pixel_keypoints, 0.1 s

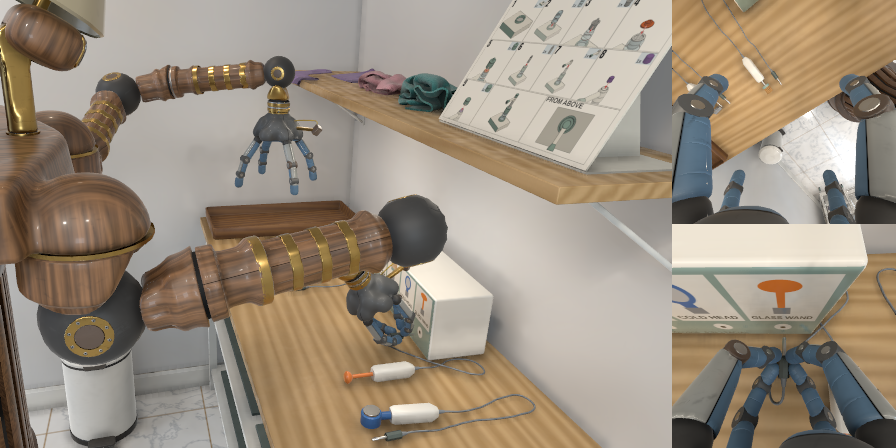R 151 262 1370, 52 72 45, -37 67 -64, 18, tips 0 -18 176, 17 0 175, 4 19 176, -19 -4 176. L -162 -126 1548, -5 94 33, 49 32 -81, 195, tips 0 110 179, 110 0 179, 0 -110 179, -110 0 179. Base. Camera 1559, 5 -94 -34

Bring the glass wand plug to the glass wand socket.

R540609503566652500563663507t500500500i500500500m497496498r504503498 L442366500457446500426417500 B500500500
